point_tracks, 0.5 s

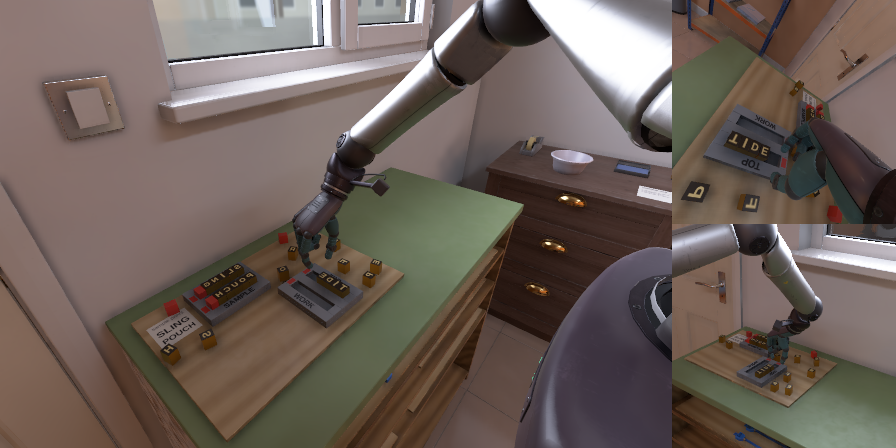R -35 72 715, 3 85 53, -79 34 -51, 19, tips 14 23 124, 15 71 125, 7 43 72, -10 40 63, -22 40 57. Base. Camera 1361, -2 -85 -52
0: (314.9, 207.4, 0.652)
1: (325.7, 253.8, 0.725)
2: (310.4, 261.2, 0.705)
3: (0.014, 0.023, 0.124)
4: (0.015, 0.071, 0.125)
5: (0.007, 0.043, 0.072)
6: (-0.010, 0.040, 0.063)
7: (-0.022, 0.040, 0.057)
base: (0.000, 0.000, 0.000)

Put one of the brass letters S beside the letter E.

0: (299.6, 179.7, 0.764)
1: (311.7, 225.0, 0.827)
2: (295.6, 225.5, 0.827)
3: (0.015, 0.023, 0.124)
5: (0.007, 0.043, 0.074)
6: (-0.010, 0.040, 0.065)
7: (-0.021, 0.040, 0.059)
